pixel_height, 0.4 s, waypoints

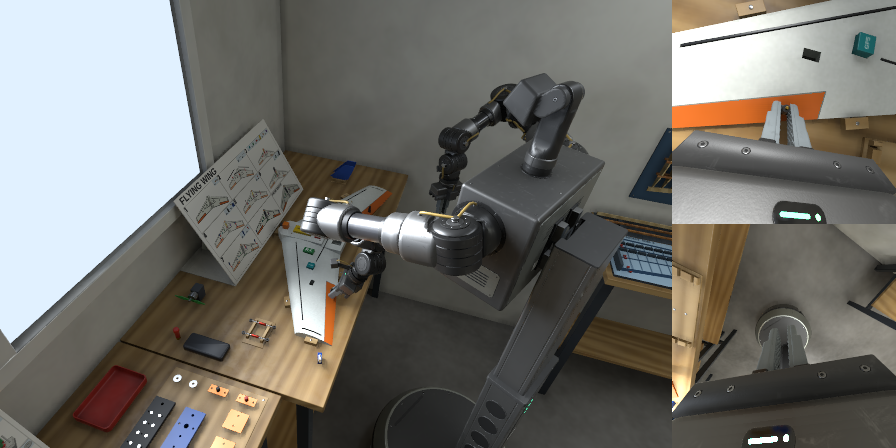R 433 945 1288, 0 100 0, 92 0 39, 12. L 39 1085 992, -51 84 17, 31 0 95, 11. Base. Camera 1116, 3 62 78, 100 -4 0

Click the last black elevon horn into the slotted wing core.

R440210171 L332291036500500500489 B500500500
